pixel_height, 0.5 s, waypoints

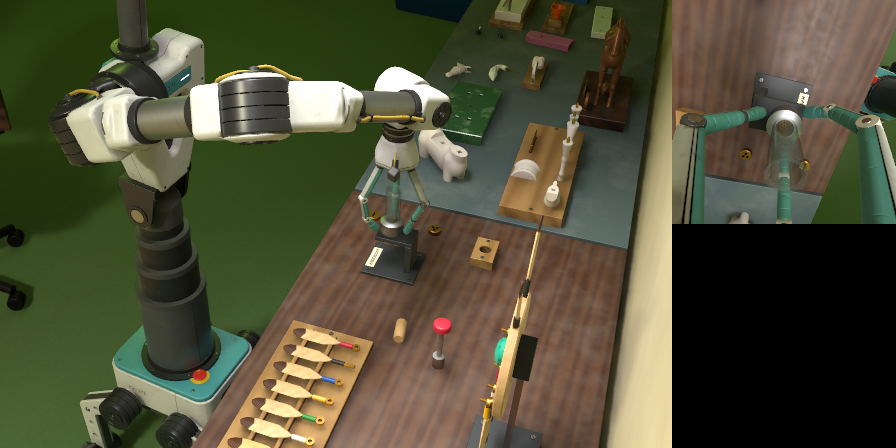R 116 980 1277, -1 100 0, -79 0 61, 54, tips 0 -33 199, 29 17 200, -29 17 199. Base. Camera 1088, 0 61 79, 100 0 0

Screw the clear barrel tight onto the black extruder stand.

R391221107500367500501t500500500i500500500m500500500 B500499500
